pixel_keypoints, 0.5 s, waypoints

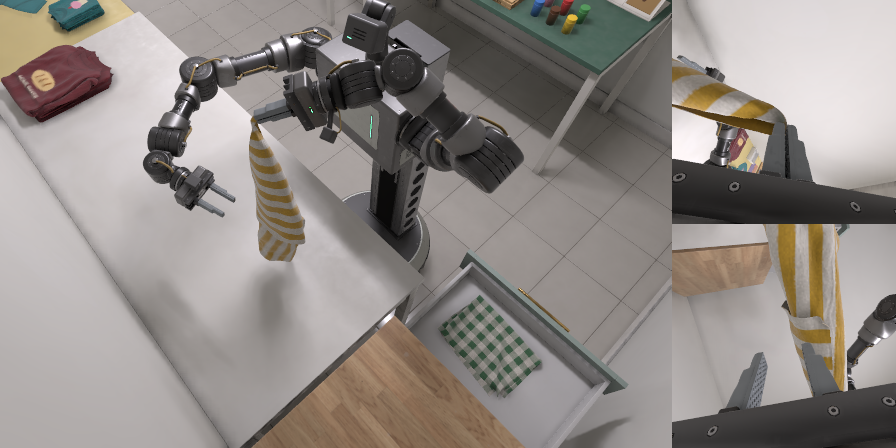R -296 -50 1198, 87 50 -7, 48 -78 41, 41. L -149 -216 895, -94 22 26, -33 -43 -84, 2. Base. Camera 2197, -3 -48 -88

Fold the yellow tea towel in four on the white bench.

R357428515385475512398455508 L480312500423333503426341497 B500500500
